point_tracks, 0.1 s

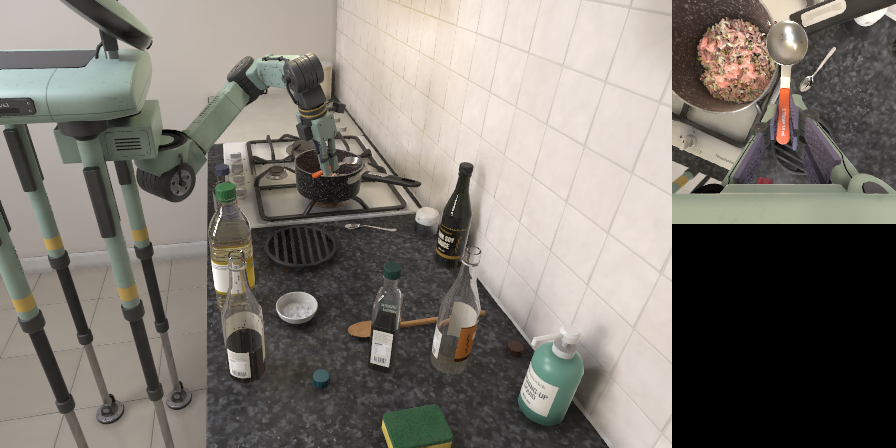R -23 -149 1179, 19 72 67, 63 43 -65, 14. Base. Camera 1581, 3 -85 -52
0: (315.5, 122.3, 1.099)
1: (321.7, 161.3, 1.190)
2: (330.2, 166.1, 1.167)
base: (0.000, 0.000, 0.000)

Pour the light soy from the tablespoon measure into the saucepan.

0: (329.0, 129.6, 1.066)
1: (335.9, 169.7, 1.154)
2: (343.3, 174.1, 1.134)
